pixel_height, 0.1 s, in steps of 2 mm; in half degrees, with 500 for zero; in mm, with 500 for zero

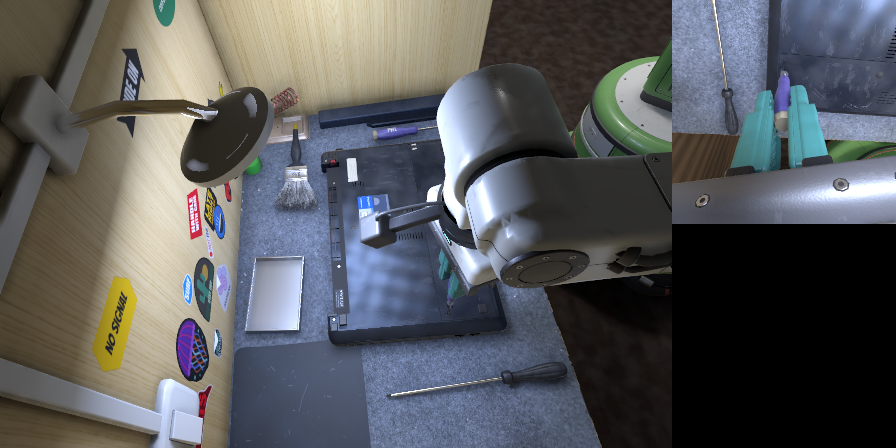R 86 449 204, 0 100 0, -31 0 95, 13. Camera 1353, -9 84 53, 99 11 0

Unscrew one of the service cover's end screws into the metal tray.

R456279450500498500491
